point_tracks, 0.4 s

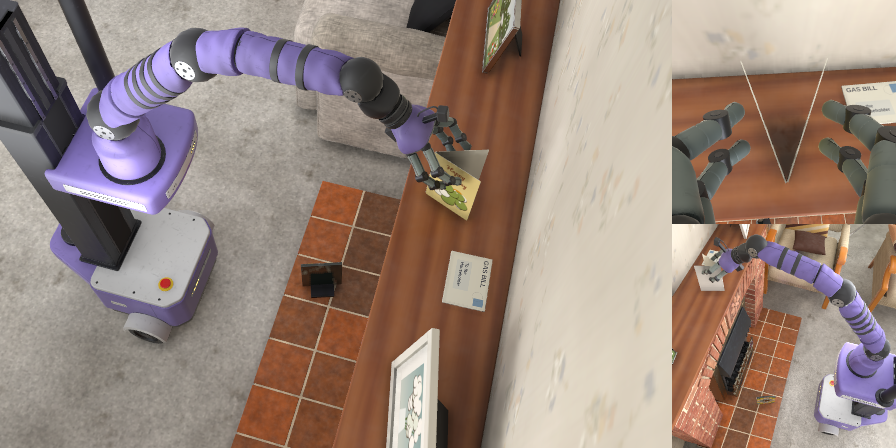R 218 -111 1307, 70 53 48, -31 83 -46, 63, tips 19 -40 146, 18 40 147, -18 39 146, -18 -39 146. Camera 2273, 1 -48 -88
0: (410.0, 125.3, 1.250)
1: (457.0, 146.0, 1.327)
2: (446.5, 181.5, 1.288)
3: (0.019, -0.040, 0.146)
4: (0.018, 0.040, 0.147)
5: (-0.018, 0.039, 0.146)
6: (-0.018, -0.039, 0.146)

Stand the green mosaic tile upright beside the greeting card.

0: (381.7, 99.7, 1.217)
1: (431.7, 121.9, 1.295)
2: (419.7, 158.9, 1.255)
3: (0.019, -0.041, 0.146)
4: (0.018, 0.041, 0.146)
5: (-0.018, 0.041, 0.146)
6: (-0.018, -0.041, 0.146)
